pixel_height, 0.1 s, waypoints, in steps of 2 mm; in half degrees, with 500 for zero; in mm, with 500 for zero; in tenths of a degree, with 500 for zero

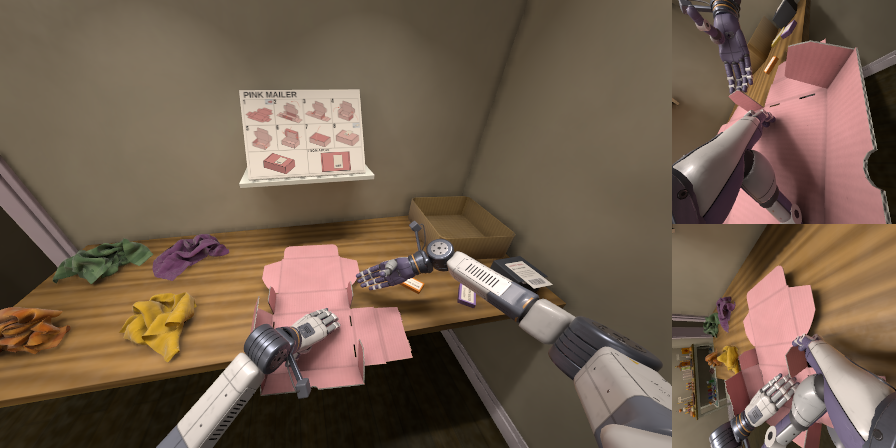R 88 491 462, -89 5 -46, -28 73 62, 96, tips 15 -36 106, 22 130 108, 4 131 108, -13 130 104, -30 124 85. L -61 644 351, -5 97 25, -77 13 -63, 96, tips 12 37 105, 21 -129 107, 4 -130 108, -12 -130 105, -31 -125 84. Base. Camera 1462, 0 55 84, 100 0 0

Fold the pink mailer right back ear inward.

R360285466542492502500t499500500i500499500m500500500r501501500l500501499 L315347399484498496500t515489507i501500500m501507504r499500500l500499499 B500500500
